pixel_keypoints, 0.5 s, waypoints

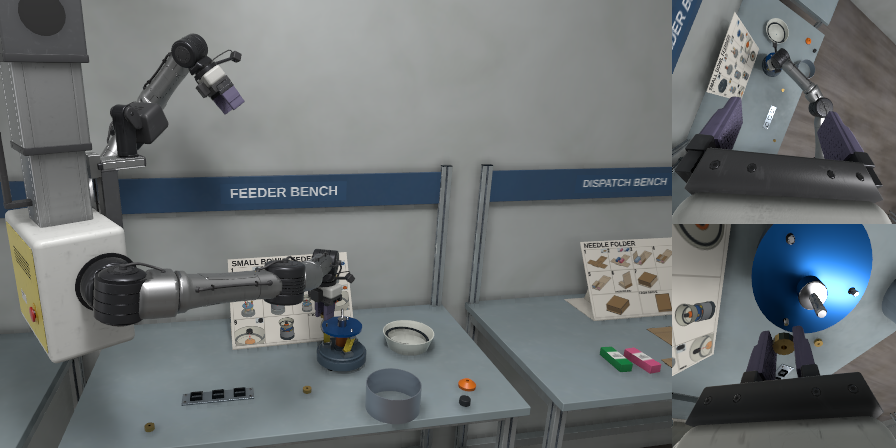R -35 278 1659, -2 96 29, 76 21 -61, 24. L -284 -325 1453, 58 75 32, 41 7 -91, 94. Base. Camera 922, 2 -96 -29

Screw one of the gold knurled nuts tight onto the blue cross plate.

R490577501488629496493633505 B500500500
